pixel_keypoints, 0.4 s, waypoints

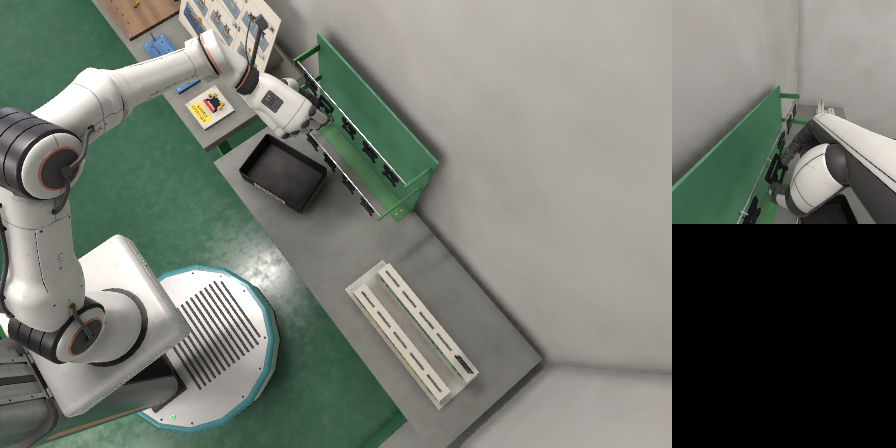R -36 -282 1025, 49 -11 86, 60 76 -25, 19, tips 22 38 176, 21 93 178, 9 63 94, -14 59 84, -31 57 76. Base. Camera 1186, 0 -28 -96

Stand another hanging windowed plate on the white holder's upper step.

R450315476477322477483332481t500504499i500496499m500500500r500500500l500500501
